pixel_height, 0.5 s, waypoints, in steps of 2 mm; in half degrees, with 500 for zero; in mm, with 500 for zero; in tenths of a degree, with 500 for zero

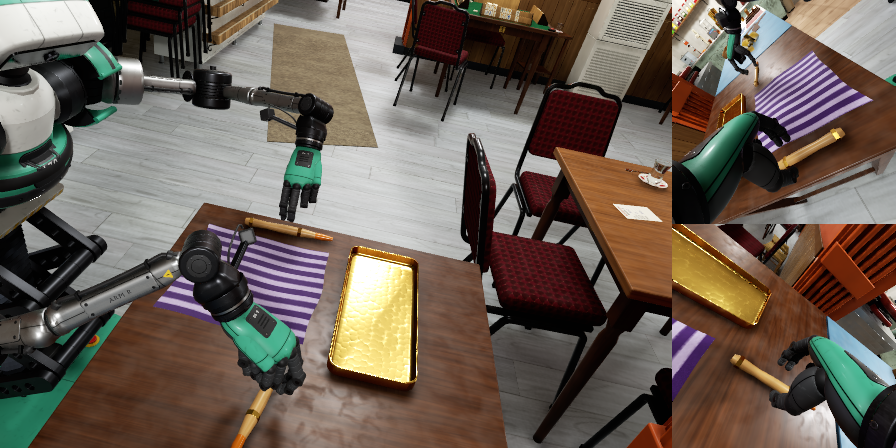R -1 611 477, -1 100 -1, 95 1 -30, 41, tips 15 19 124, 24 75 125, 6 75 125, -10 40 66, -21 39 59. L 0 601 917, -1 100 -1, 9 1 100, 41, tips 15 -19 124, 24 -74 126, 6 -75 125, -10 -40 66, -21 -39 59. Base. Camera 1464, 10 56 82, 99 -17 0

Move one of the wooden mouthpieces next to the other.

R267393405501501500499t500500500i500500500m500500500r500500500l500500500 L287228407500507499501t500500500i500500500m500500500r500500500l500500500
